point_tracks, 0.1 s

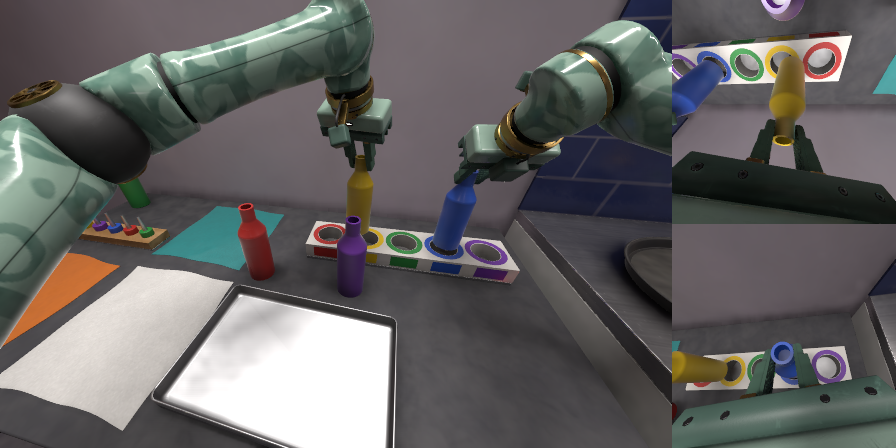R 251 -89 422, 4 23 97, 100 3 -4, 26. L 51 -124 446, 22 49 85, -88 -27 39, 26. Base. Camera 1236, 0 -82 -57
0: (516.5, 137.5, 0.305)
1: (456.1, 175.6, 0.423)
2: (481.0, 176.1, 0.421)
10: (351.1, 104.7, 0.345)
11: (350.3, 159.1, 0.455)
12: (371.5, 162.9, 0.437)
base: (0.000, 0.000, 0.000)

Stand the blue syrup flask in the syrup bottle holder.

0: (517.1, 138.2, 0.304)
1: (459.0, 176.0, 0.422)
2: (478.7, 176.5, 0.420)
10: (362.6, 111.0, 0.346)
11: (365.1, 164.4, 0.452)
12: (374.4, 166.3, 0.444)
